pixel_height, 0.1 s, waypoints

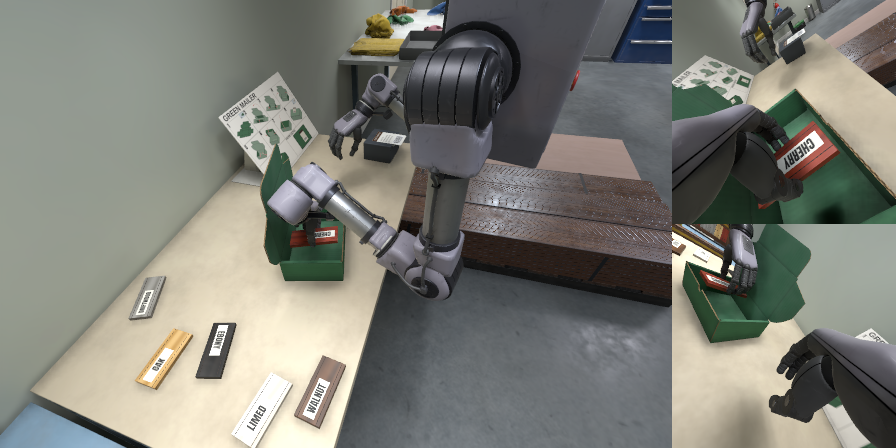R -10 581 957, -16 98 -8, -87 -17 -46, 31, tips 14 24 124, 23 70 125, 5 70 125, -13 71 121, -33 70 110. L -107 622 628, 0 100 0, -5 0 -100, 50, tips 15 -13 124, 23 -79 126, 5 -78 126, -13 -75 122, -33 -72 110. Base. Camera 714, -5 68 73, 100 7 0

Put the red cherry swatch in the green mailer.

R345153132500499500499t500500500i500500500m500499500r500499500l500499500 L315243052500501501484t502476496i499514498m500510498r500500500l500500500 B500500500
